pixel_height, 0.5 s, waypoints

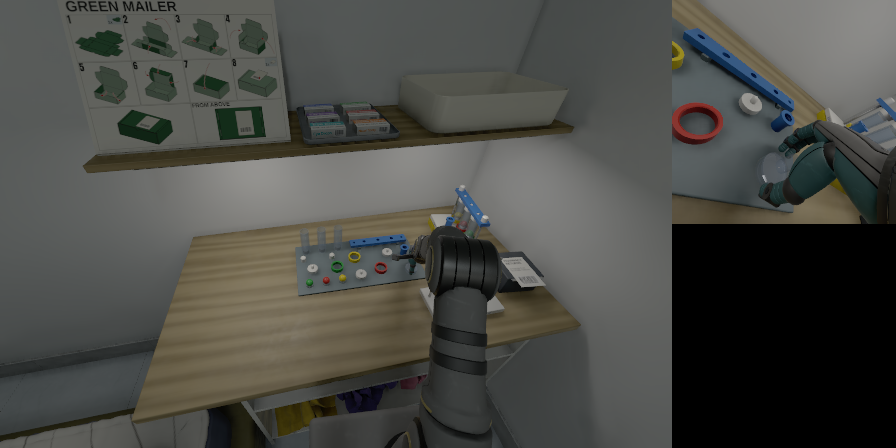R 258 675 587, 0 100 0, 25 0 97, 46, tips 12 10 104, 18 69 105, 4 69 105. Base. Camera 709, 0 64 77, 100 0 0

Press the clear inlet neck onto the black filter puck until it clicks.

R410266024500500500475t500503500i500491500m500491500 B500501500
